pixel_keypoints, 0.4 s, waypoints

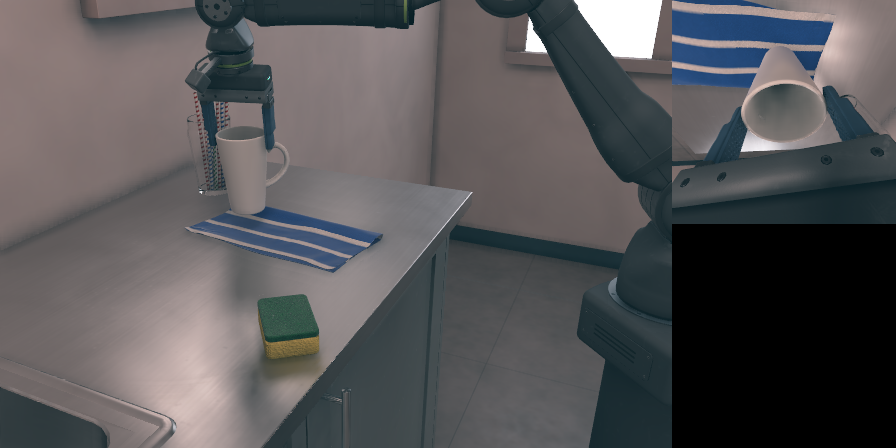R -156 -140 1063, 3 84 54, -98 -8 17, 85. Camera 446, 0 -92 -39

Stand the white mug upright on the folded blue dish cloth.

R398294511434399511379394510
